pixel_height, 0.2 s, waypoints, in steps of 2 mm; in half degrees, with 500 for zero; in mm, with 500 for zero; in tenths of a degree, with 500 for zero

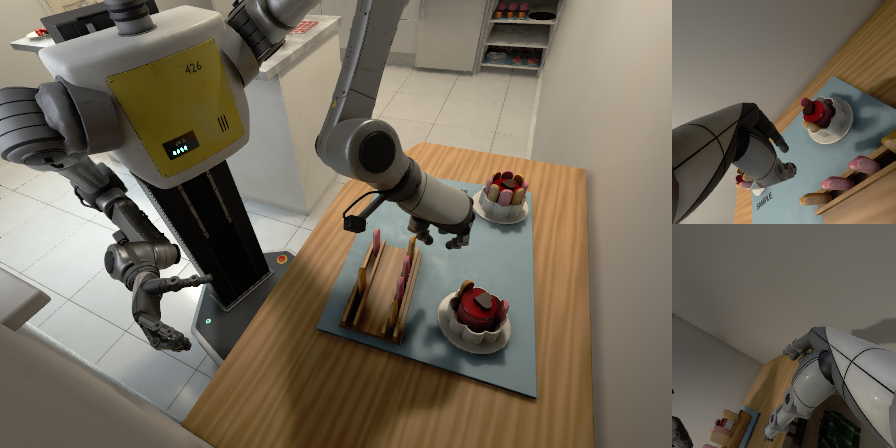R -310 514 310, 99 -4 -11, -11 6 -99, 104, tips 9 -10 133, 25 112 135, 7 113 135, -11 113 131. L 135 441 368, 13 95 28, -94 3 35, 9, tips 16 -33 134, 17 -69 135, 7 -47 80, -11 -43 71. Base. Camera 1420, -7 72 69, 100 9 0

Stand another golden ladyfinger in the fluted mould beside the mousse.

R191305453500500500500 L417229486493499506499t500500500i500500500m500500500r500500500 B500500500
